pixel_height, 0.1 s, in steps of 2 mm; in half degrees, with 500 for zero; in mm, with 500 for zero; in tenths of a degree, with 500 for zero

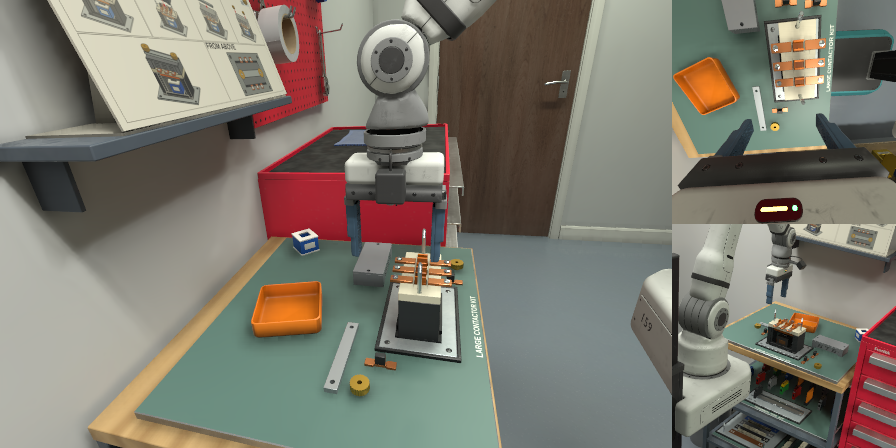R 61 222 415, 0 100 0, 96 0 -27, 90. Base. Camera 1199, -3 40 92, 100 7 0

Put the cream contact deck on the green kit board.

R414235485500500500515
